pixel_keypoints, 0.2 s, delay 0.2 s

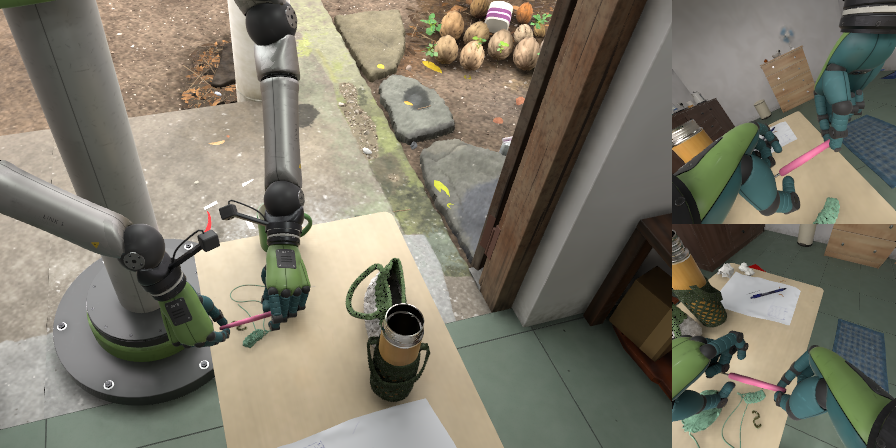R -196 180 1044, 30 29 91, 27 89 -37, 0, tips 15 38 124, 16 55 125, 7 45 63, -10 43 56, -22 42 51. L -118 174 1066, -19 92 35, -27 -39 88, 22, tips 17 -21 107, 17 -73 108, 6 -43 74, -9 -40 64, -21 -40 58. Camera 1002, 4 -67 -74

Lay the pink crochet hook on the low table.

R351637500t501512496i502487495m500499501r500500500l501499500 L445549498432632496435648500t500500500i500500500m500500500r500500502l500501502
